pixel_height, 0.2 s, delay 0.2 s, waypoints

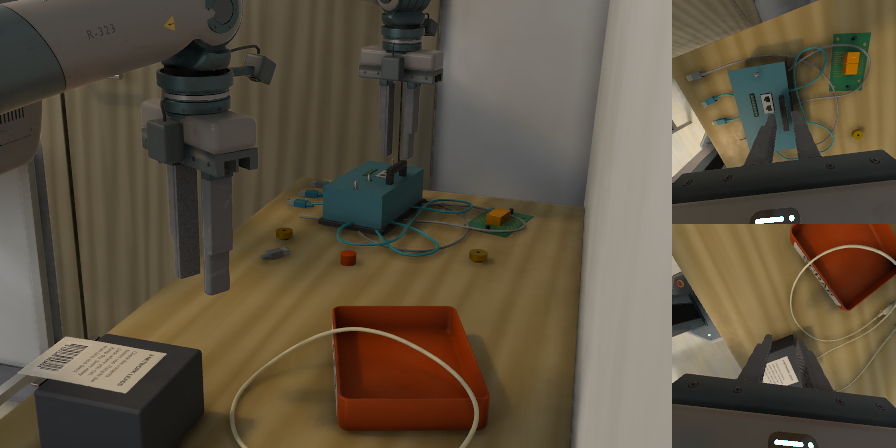R -128 324 750, -1 100 0, 67 1 -74, 42. L 109 343 1326, 0 100 0, 89 0 -45, 27. Base. Camera 466, 1 34 94, 100 -2 0

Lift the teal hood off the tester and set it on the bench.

R201272143501500499500 L396151118500499500500 B500500500
